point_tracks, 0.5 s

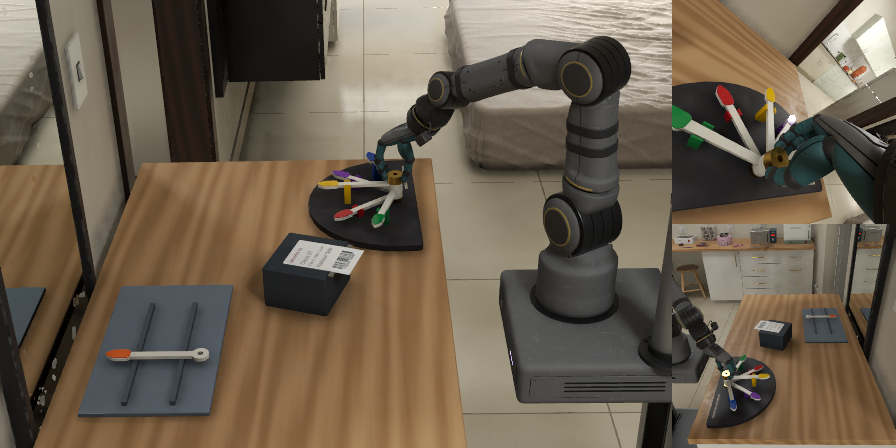R 111 -92 2023, 4 86 50, -83 -26 50, 24, tips 13 21 104, 20 57 105, 5 58 105. Base. Camera 1852, -3 -86 -50
0: (393.7, 114.9, 1.962)
1: (404.4, 176.3, 2.012)
2: (384.4, 170.9, 2.034)
3: (0.013, 0.021, 0.104)
4: (0.020, 0.057, 0.105)
5: (0.005, 0.058, 0.105)
base: (0.000, 0.000, 0.000)

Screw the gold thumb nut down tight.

0: (394.0, 113.7, 1.963)
1: (396.7, 176.0, 2.011)
2: (391.6, 169.2, 2.036)
3: (0.014, 0.027, 0.103)
4: (0.019, 0.053, 0.105)
5: (0.005, 0.054, 0.104)
